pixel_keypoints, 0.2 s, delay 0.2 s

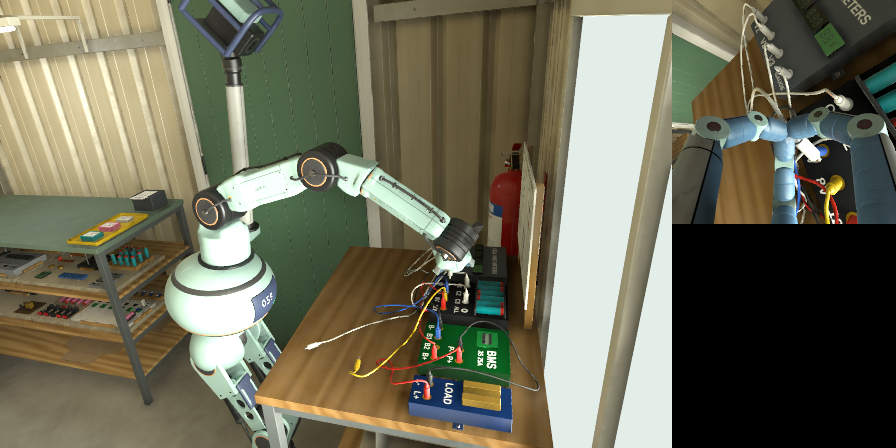R 307 100 1214, 19 26 95, 22 93 -30, 0, tips 0 -5 134, 10 6 133, -6 4 135. Base. Camera 711, -9 -92 -39

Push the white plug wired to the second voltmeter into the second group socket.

R626557509622560509625569509t500507495i492496495m511494492 B500500500
